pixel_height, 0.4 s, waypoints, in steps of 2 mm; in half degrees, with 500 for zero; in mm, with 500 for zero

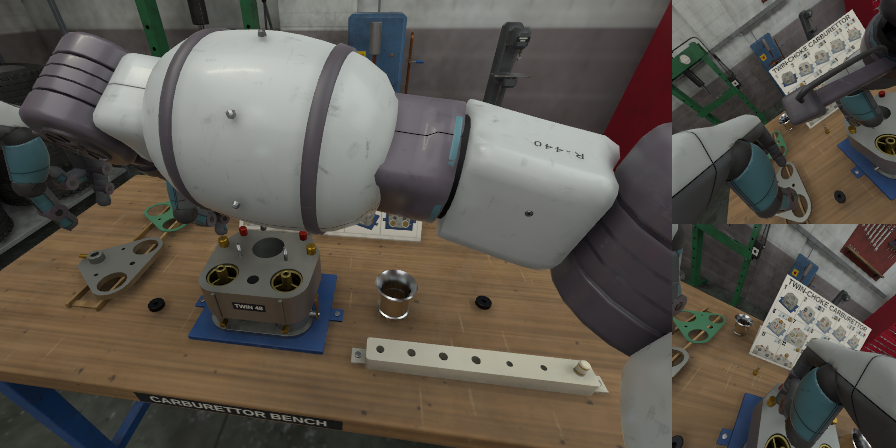R -185 293 400, 0 100 1, 37 -1 93, 0, tips 30 55 100, 26 59 153, 8 54 93. L -369 239 382, -1 100 0, -19 0 -98, 23, tips 21 -28 154, 23 -88 155, 8 -54 93. Camera 1284, -1 59 81, 100 1 0

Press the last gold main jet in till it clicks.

R226239481499500500500t501501500i500501501m500500500 L084204522500500500501t500500500i500500500m500500500
